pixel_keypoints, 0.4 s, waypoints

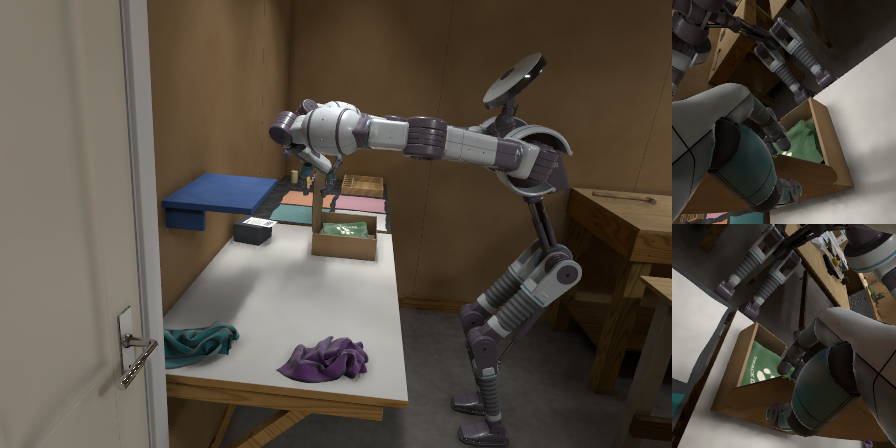R -45 -231 1967, -17 98 -1, 95 16 -26, 40, tips 21 28 153, 30 88 154, 6 88 154. L -72 -114 1631, -13 78 61, -98 -2 -18, 40, tips 21 -28 153, 30 -88 155, 6 -88 155. Base. Camera 1509, 7 -95 -32

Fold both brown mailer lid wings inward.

R493375500481416501496419499t500500500i500500500m500500500 L482406500471450501485451500t500500500i500500500m500500499 B500500500
